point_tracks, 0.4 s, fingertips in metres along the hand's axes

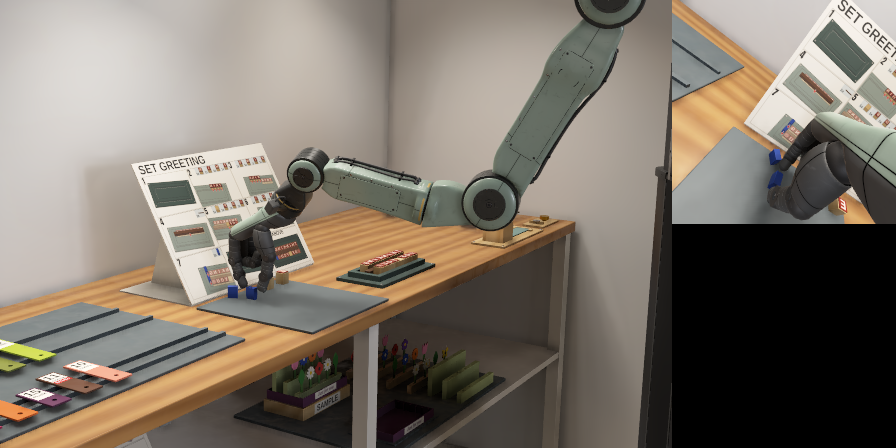R -164 112 2052, -1 98 20, -81 -12 57, 14, tips 20 32 149, 20 79 150, 8 52 90, -13 49 80. Base. Camera 1419, 1 -98 -20
0: (251.2, 220.1, 2.028)
1: (258.2, 281.4, 2.042)
2: (244.8, 278.7, 2.062)
3 thumb: (0.020, 0.032, 0.149)
4 index: (0.020, 0.079, 0.150)
5 middle: (0.008, 0.052, 0.090)
6 ring: (-0.013, 0.049, 0.080)
base: (0.000, 0.000, 0.000)

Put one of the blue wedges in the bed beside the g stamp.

0: (250.6, 223.1, 2.030)
1: (255.3, 283.9, 2.048)
2: (246.3, 282.0, 2.061)
3 thumb: (0.020, 0.040, 0.149)
4 index: (0.021, 0.073, 0.150)
5 middle: (0.008, 0.052, 0.089)
base: (0.000, 0.000, -0.001)
